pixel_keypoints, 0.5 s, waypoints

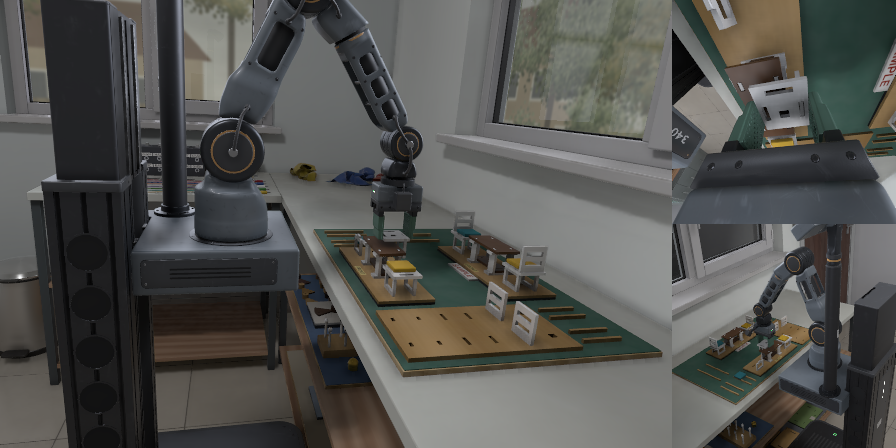R 122 17 1004, -6 97 25, 97 0 23, 55. Base. Camera 372, 6 -96 -26

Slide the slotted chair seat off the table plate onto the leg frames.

R543418582526496582553495579 B500500500
